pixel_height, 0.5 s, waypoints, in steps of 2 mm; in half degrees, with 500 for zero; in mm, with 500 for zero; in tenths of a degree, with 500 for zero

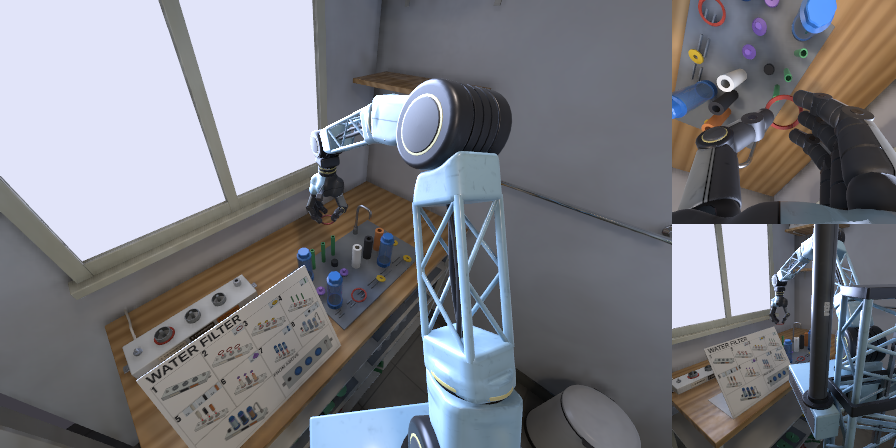R -32 583 751, -2 100 0, -96 -2 29, 33, tips 0 -26 175, 30 20 176, 0 30 179, -30 19 176. Base. Camera 1636, 0 64 77, 100 0 0

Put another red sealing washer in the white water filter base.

R273235527500494500485t500508498i500500500m500491498r500500500 B500500500
